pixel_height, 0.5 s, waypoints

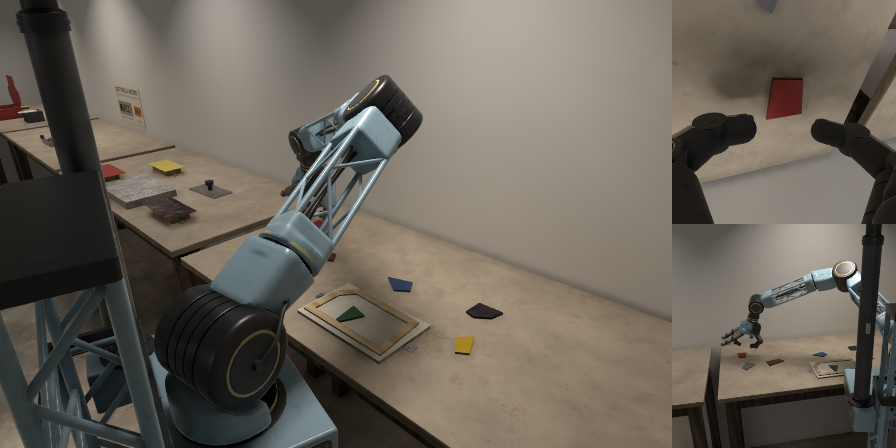R -85 571 1415, 1 92 39, -65 -28 70, 48, tips 0 -37 158, 30 124 157, 0 35 161, -30 125 157. Base. Camera 641, -1 40 92, 100 3 0

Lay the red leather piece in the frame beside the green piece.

R316224008457498504500t500501500i500500500m500499500r500500500 B500500500
